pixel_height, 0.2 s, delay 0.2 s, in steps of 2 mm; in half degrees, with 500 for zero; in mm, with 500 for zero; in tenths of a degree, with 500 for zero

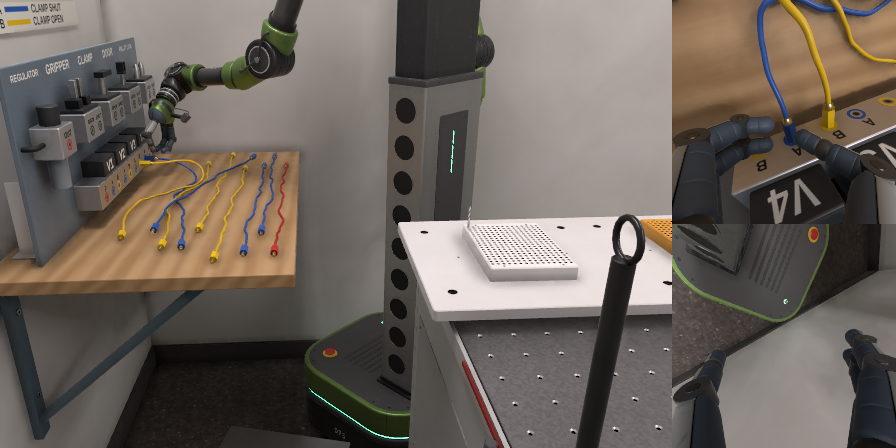R 325 723 1723, -37 92 15, -89 -40 22, 126, tips 0 -75 146, 12 74 147, -12 74 147. L -523 414 1608, -20 95 -24, -27 -28 -92, 20, tips 0 19 130, 12 -18 131, -12 -17 130. Base. Camera 1346, 0 37 93, 100 1 0

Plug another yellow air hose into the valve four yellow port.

R436232312500500500500t500500500i500500500m500500500 L165151463510537496503t500501500i500499500m500499500 B500500500
